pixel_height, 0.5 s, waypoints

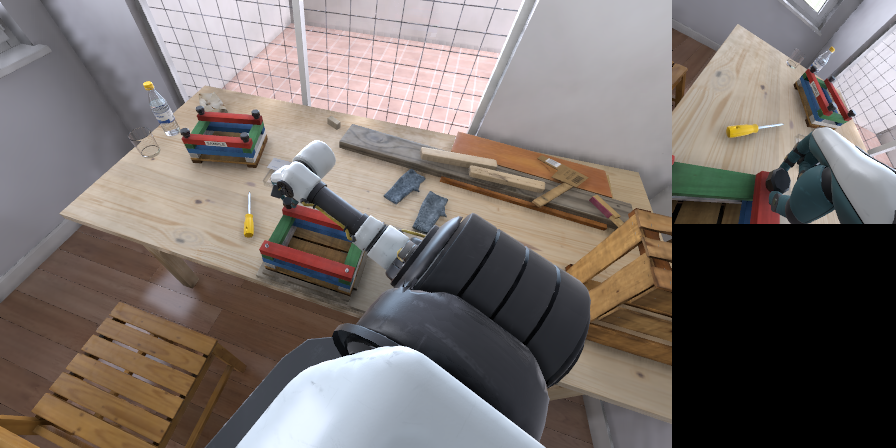R -135 632 540, 0 100 0, -76 0 65, 14, tips 14 27 124, 15 65 125, 7 45 63, -10 43 56, -22 42 51. Base. Head -51 54. Camera 793, 0 81 59, 100 0 0

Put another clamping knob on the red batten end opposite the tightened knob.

R288200160500626500486t503519495i503482494m500500500r500499500l501499501 B500500500
